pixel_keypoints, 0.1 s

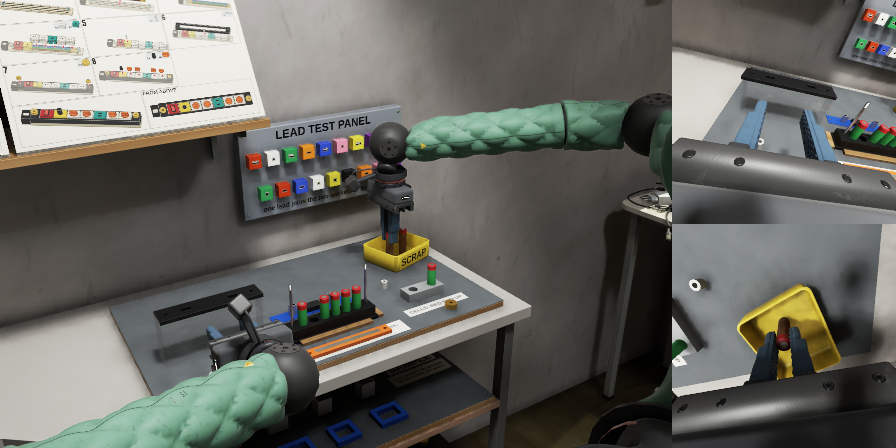R 117 26 1430, 3 92 39, -48 -33 81, 15. L -165 163 1006, -48 -16 86, 87 -21 45, 41. Camera 656, -3 -92 -39

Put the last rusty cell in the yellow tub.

R553442501556523503549516499 L422695499
